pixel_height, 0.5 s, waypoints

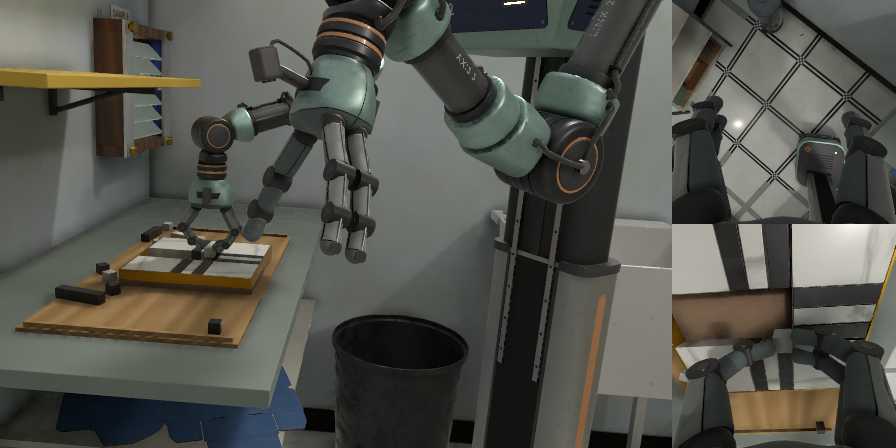R -237 346 1219, 0 100 0, 100 0 -5, 14, tips 0 -17 130, 12 14 131, -12 14 131. L -26 121 491, -22 92 -32, -55 16 82, 126, tips 0 75 145, 12 -74 147, -12 -74 147. Base. Camera 410, 1 22 97, 100 -6 0

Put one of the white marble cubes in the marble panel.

R210255049500501500486t500505497i500496498m500496498 L294231289500500500500 B500499500
